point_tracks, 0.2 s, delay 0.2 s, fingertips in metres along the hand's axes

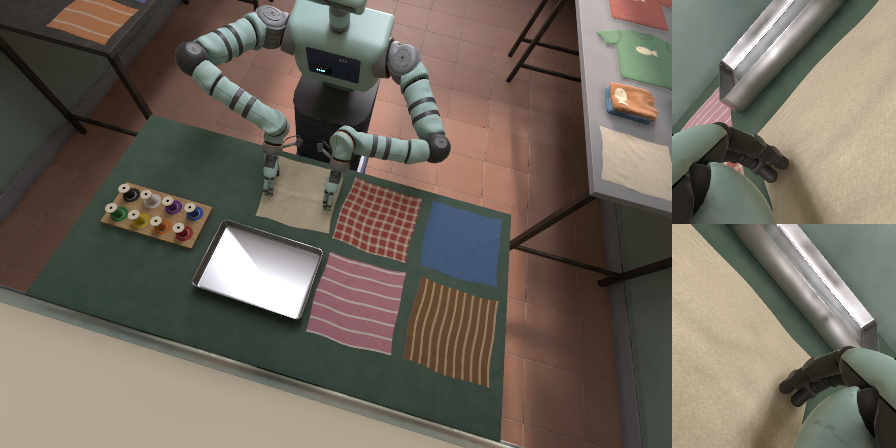R -212 -138 1105, -9 46 88, -23 85 -47, 70, tips 12 -2 104, 18 81 105, 3 81 105. L -22 -91 1100, -9 46 88, 22 -85 47, 71, tips 12 2 105, 18 -82 106, 3 -81 106. Base. Camera 1754, 8 -42 -91
0: (269.8, 160.3, 0.999)
1: (276.8, 172.2, 1.126)
2: (268.5, 193.2, 1.084)
3 thumb: (0.012, -0.002, 0.104)
4 index: (0.018, 0.081, 0.105)
5 middle: (0.003, 0.081, 0.105)
10: (331.1, 175.1, 0.994)
11: (331.4, 185.3, 1.121)
12: (325.2, 207.3, 1.078)
13 thumb: (0.012, 0.002, 0.105)
14 index: (0.018, -0.082, 0.106)
15 middle: (0.003, -0.081, 0.106)
base: (0.000, 0.000, 0.000)

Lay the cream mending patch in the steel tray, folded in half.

0: (269.9, 161.0, 1.002)
1: (277.2, 172.2, 1.130)
2: (268.4, 194.4, 1.086)
3 thumb: (0.013, -0.005, 0.104)
4 index: (0.018, 0.083, 0.105)
5 middle: (0.003, 0.083, 0.105)
10: (331.1, 175.7, 0.996)
11: (331.6, 185.4, 1.125)
12: (325.0, 208.4, 1.080)
13 thumb: (0.013, 0.005, 0.105)
14 index: (0.018, -0.083, 0.106)
15 middle: (0.003, -0.082, 0.105)
